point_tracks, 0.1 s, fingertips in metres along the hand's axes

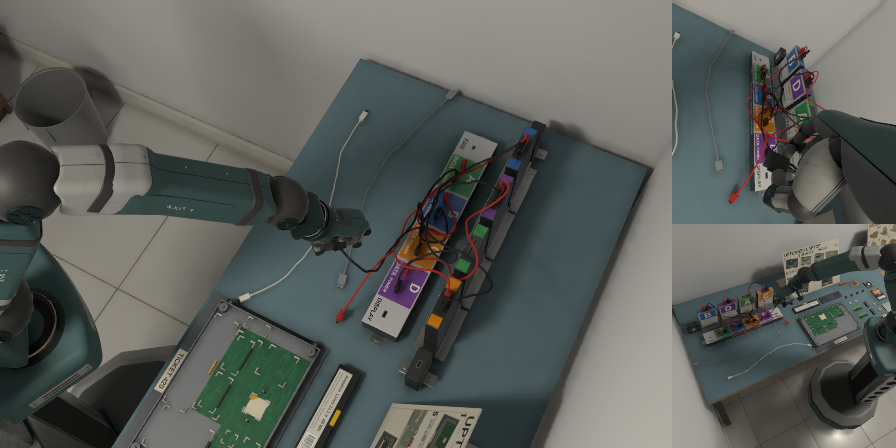R 5 43 1323, -9 55 83, 93 -25 26, 10, tips 18 30 106, 18 63 108, 6 45 63. Base. Camera 1431, -7 -44 -89
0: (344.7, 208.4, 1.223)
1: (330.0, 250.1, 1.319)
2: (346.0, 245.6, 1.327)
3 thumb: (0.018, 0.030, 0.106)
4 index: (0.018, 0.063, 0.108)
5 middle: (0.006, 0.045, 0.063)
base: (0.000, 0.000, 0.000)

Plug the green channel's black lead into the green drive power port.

0: (342.3, 211.7, 1.216)
1: (333.5, 246.4, 1.321)
2: (344.8, 244.2, 1.323)
3 thumb: (0.017, 0.033, 0.104)
4 index: (0.019, 0.057, 0.105)
